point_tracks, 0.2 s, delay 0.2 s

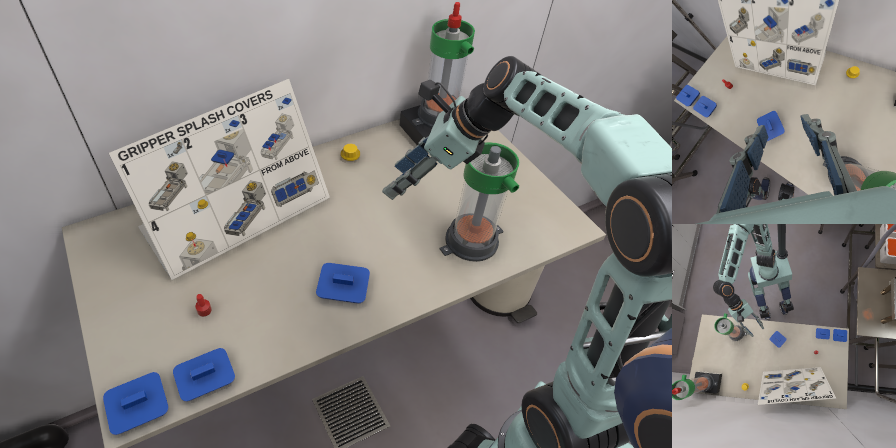R 117 -88 1020, -50 39 77, 37 -70 60, 61. Camera 999, -1 -65 -76
0: (442.0, 141.8, 0.928)
1: (392.4, 189.8, 0.996)
2: (405.9, 161.0, 1.044)

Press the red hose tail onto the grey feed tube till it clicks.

0: (401.0, 180.5, 0.955)
1: (352.3, 224.7, 1.016)
2: (363.8, 193.5, 1.066)
